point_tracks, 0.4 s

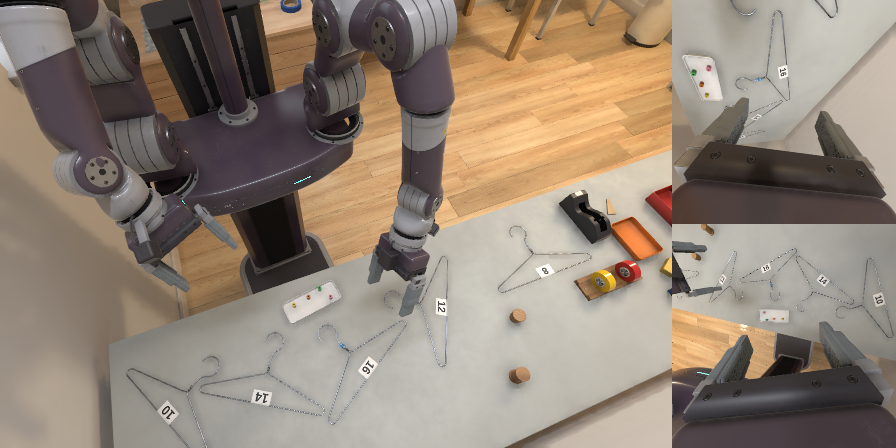R -222 64 622, 41 59 70, -73 67 -13, 94. L 111 142 752, -17 86 49, 53 50 -69, 94. Base. Camera 1739, -1 -51 -86
0: (150.8, 218.5, 0.539)
1: (230.5, 237.8, 0.630)
2: (178.3, 283.6, 0.615)
10: (403.9, 243.5, 0.694)
11: (407.2, 310.2, 0.713)
12: (372.2, 275.3, 0.792)
base: (0.000, 0.000, 0.000)

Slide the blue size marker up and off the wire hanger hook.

0: (150.3, 219.0, 0.539)
1: (230.1, 238.2, 0.630)
2: (178.0, 284.0, 0.615)
10: (356.5, 287.4, 0.717)
11: (352.3, 341.8, 0.767)
12: (364.2, 295.9, 0.840)
